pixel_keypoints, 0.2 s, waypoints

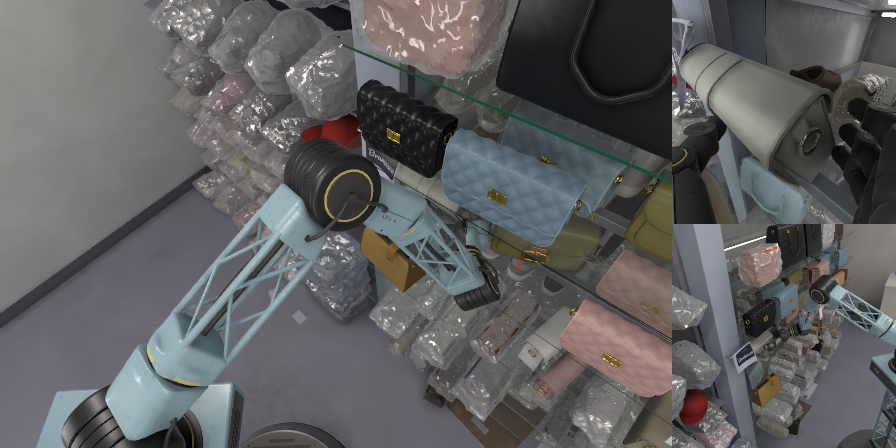R 314 -53 1108, 5 -69 72, 99 -5 -12, 126, tips 0 -76 178, 30 76 179, 0 73 179, -30 70 179. Camera 1241, -12 -59 -80

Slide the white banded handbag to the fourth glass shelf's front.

R625522494590475493644470495t500504500i500497500m500497500r500496500
